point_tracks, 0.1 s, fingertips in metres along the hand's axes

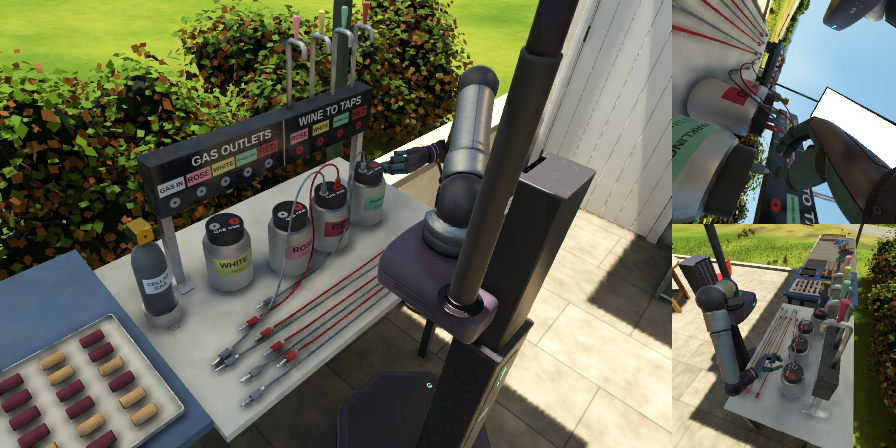R 160 -191 1457, -92 -5 38, -36 45 -81, 15, tips 16 33 124, 24 63 125, 6 63 125, -10 40 65, -22 39 59. Base. Camera 993, 5 -78 -62
0: (421.4, 164.1, 1.412)
1: (385.9, 162.2, 1.472)
2: (383.0, 166.0, 1.443)
3 thumb: (0.016, 0.033, 0.124)
4 index: (0.024, 0.063, 0.125)
5 middle: (0.006, 0.063, 0.125)
6 ring: (-0.010, 0.040, 0.065)
7 little: (-0.022, 0.039, 0.059)
base: (0.000, 0.000, 0.000)

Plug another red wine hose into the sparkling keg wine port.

0: (427.7, 161.3, 1.397)
1: (393.2, 166.3, 1.469)
2: (390.0, 170.7, 1.438)
3 thumb: (0.015, 0.029, 0.125)
4 index: (0.024, 0.064, 0.126)
5 middle: (0.006, 0.064, 0.126)
6 ring: (-0.010, 0.040, 0.066)
7 little: (-0.021, 0.039, 0.059)
